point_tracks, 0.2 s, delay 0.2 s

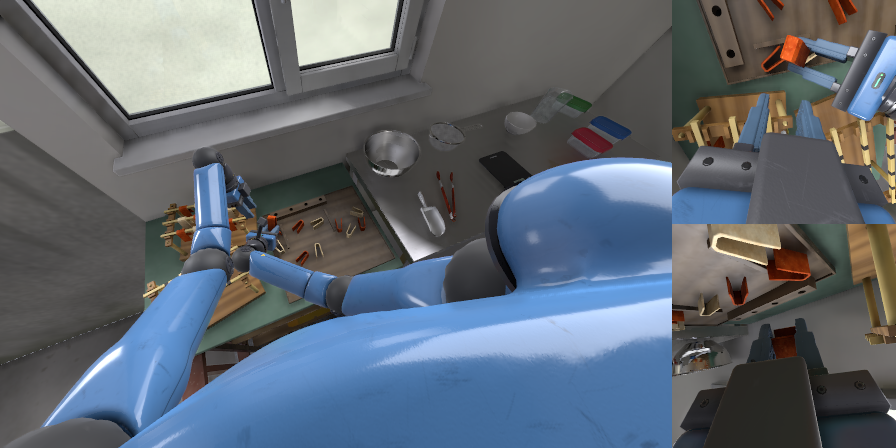R -248 21 869, 9 -38 92, -99 -13 5, 27. L -309 -49 807, 23 58 78, 3 80 -60, 35. Base. Camera 877, 0 -50 -86
0: (258.5, 242.4, 0.758)
1: (277.1, 229.1, 0.868)
2: (265.2, 227.5, 0.870)
10: (229.2, 185.8, 0.713)
11: (247.6, 215.3, 0.791)
12: (250.6, 203.7, 0.824)
base: (0.000, 0.000, 0.000)

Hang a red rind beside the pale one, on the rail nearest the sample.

0: (260.6, 243.0, 0.764)
1: (279.0, 223.7, 0.859)
2: (268.2, 224.1, 0.868)
10: (249.1, 179.3, 0.728)
11: (262.7, 211.6, 0.793)
12: (267.5, 201.4, 0.830)
